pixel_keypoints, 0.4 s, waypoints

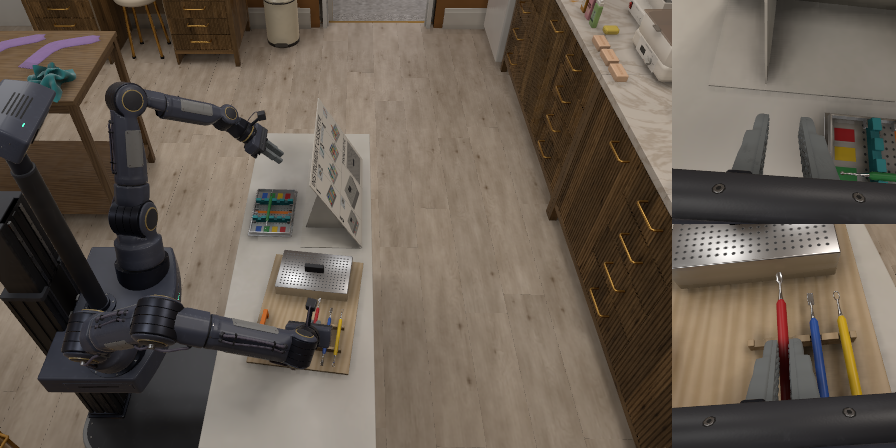R -57 265 1452, 11 -6 99, 99 10 -11, 8. L -192 -227 1853, 72 49 50, -3 73 -68, 25. Base. Camera 1306, -1 -68 -73

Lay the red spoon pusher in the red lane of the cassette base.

R462601524465588521473589522 L414368500 B500500500
